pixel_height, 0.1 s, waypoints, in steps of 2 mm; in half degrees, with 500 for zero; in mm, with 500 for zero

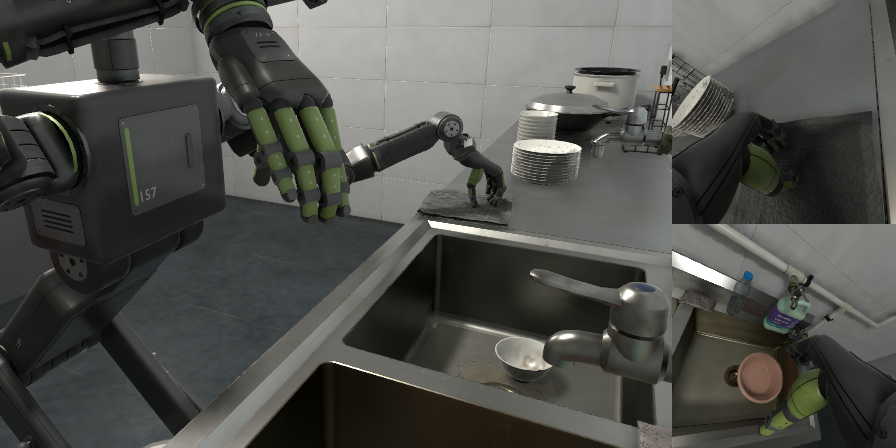R -37 140 460, 0 100 0, 61 0 -79, 96, tips 15 -12 123, 21 106 124, 4 106 125, -13 107 122, -28 104 102. L 373 429 1284, 3 100 0, -98 3 -18, 36, tips 15 -21 124, 21 -72 125, 4 -72 125, -12 -73 121, -27 -75 109. Camera 1248, 0 35 94, 100 1 0

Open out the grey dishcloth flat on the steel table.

R294187555500500500500 L501201408500500500500t500500500i500499500m500500500r500500500l500500500
